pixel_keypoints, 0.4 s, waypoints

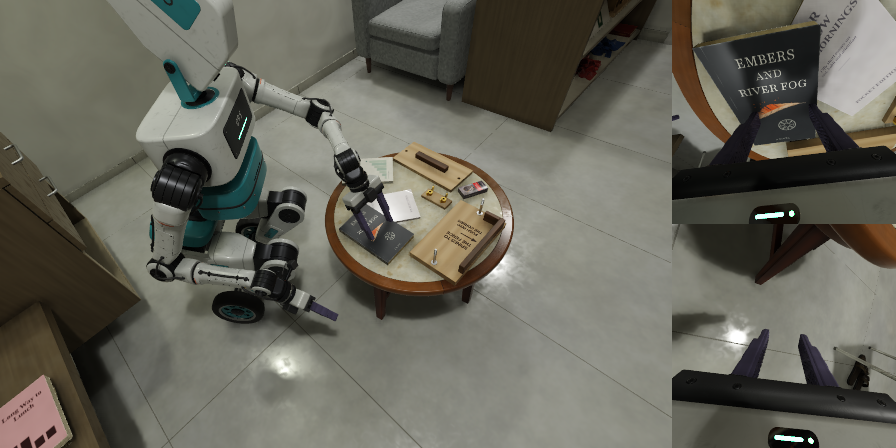R -26 290 1126, 68 49 54, 60 4 -80, 50. L 144 10 1149, 42 74 52, 70 -63 34, 82. Base. Camera 1364, -14 -62 -77

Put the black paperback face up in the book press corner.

R464612500 L515452524538479525519509523 B500500500
